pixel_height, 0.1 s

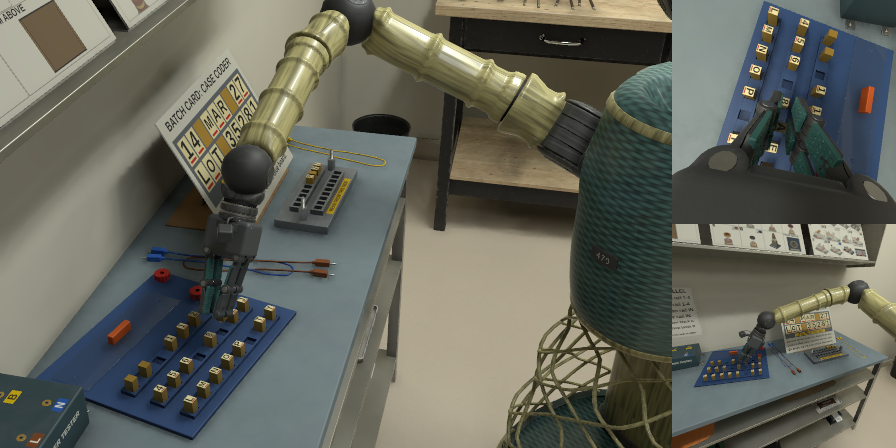R -192 862 1139, -22 85 -48, -91 0 42, 15. Base. Camera 939, 0 52 85, 100 -1 0

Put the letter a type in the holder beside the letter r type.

R221282103500500500493 B500500500
